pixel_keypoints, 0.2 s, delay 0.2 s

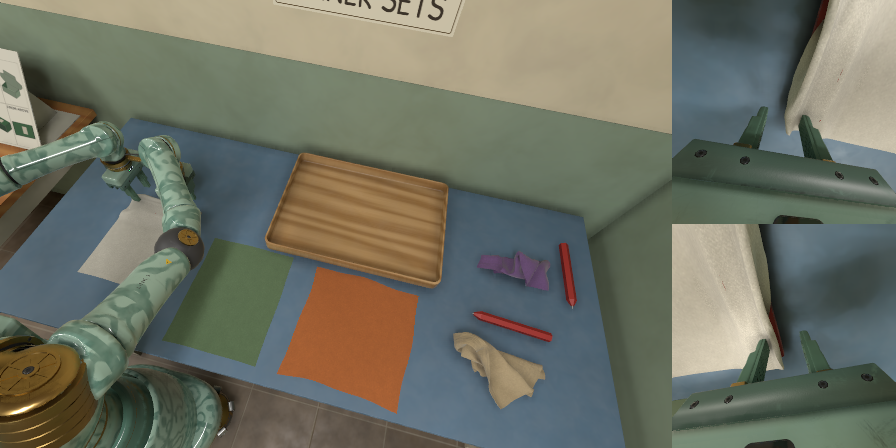R -440 -61 997, -5 54 84, 25 -81 53, 44. L -585 -100 1011, -4 52 85, -25 82 -51, 44. Base. Camera 874, 5 -53 -85

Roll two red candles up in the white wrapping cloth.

R338430505 L285408500
